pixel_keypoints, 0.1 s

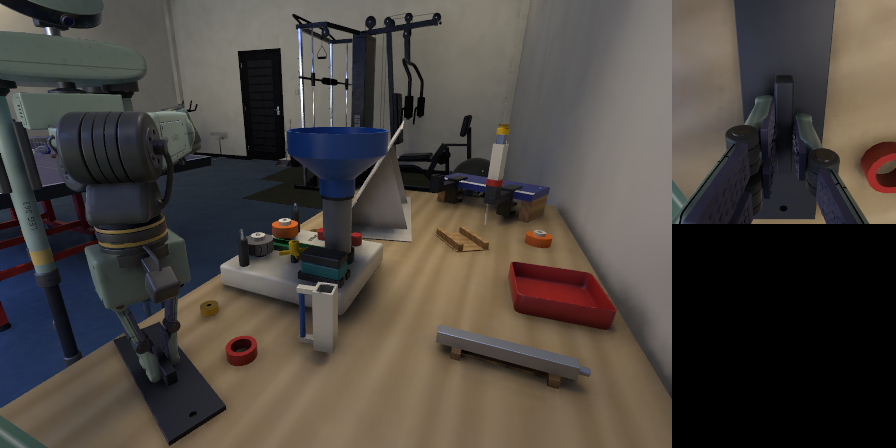R -213 158 405, 0 94 34, 71 -23 66, 11. Base. Camera 313, 0 -94 -34

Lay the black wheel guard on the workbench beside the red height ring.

R305561502303709488345680514 B500500500
